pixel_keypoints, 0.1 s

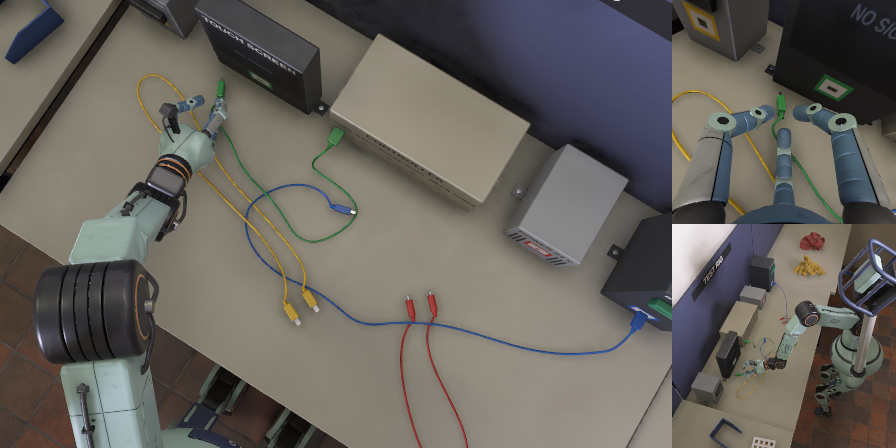R -224 -206 1159, 25 -75 62, 89 43 16, 25, tips 0 -21 146, 18 10 146, -18 10 147. Base. Camera 1184, 0 -11 -99

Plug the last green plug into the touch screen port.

R352401506362326509389331495t500499500i501501500m499501500 B500500500
